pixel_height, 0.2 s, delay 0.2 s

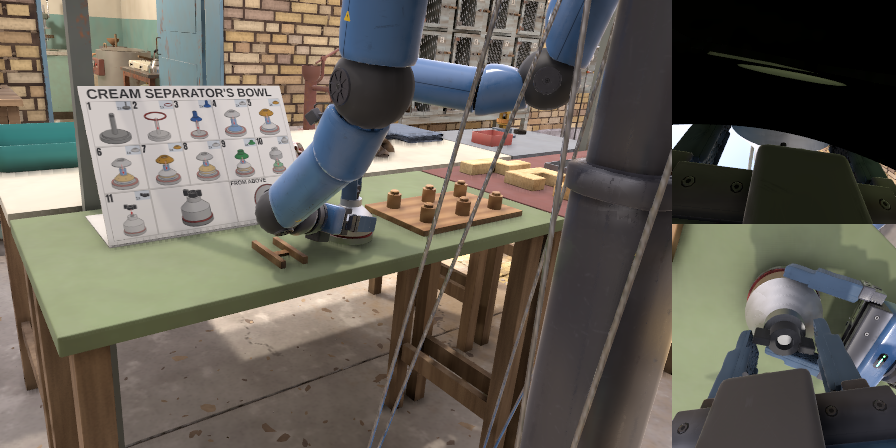R 47 279 1026, 0 100 0, -18 0 -98, 55. L 45 339 1024, 55 28 78, -82 0 58, 88. Base. Camera 379, 2 33 95, 100 -6 0

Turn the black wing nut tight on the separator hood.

R351188100500476500509 L348219037499500501488 B500500500
